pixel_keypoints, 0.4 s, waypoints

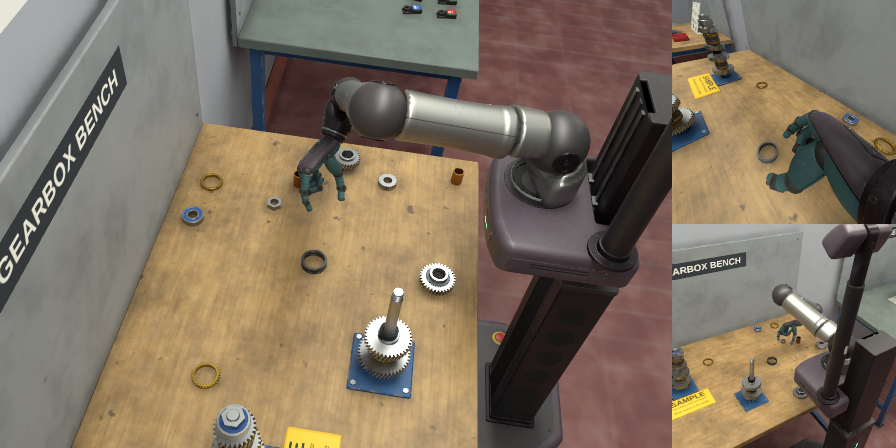R -25 -51 1485, 20 93 31, -89 30 -33, 42, tips 15 8 124, 15 85 125, 6 43 74, -10 40 66, -21 40 59. Base. Camera 1236, 6 -65 -76

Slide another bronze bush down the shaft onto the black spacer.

R456330585476401580455409583t500500500i500500500m500500499r500500499l500500499
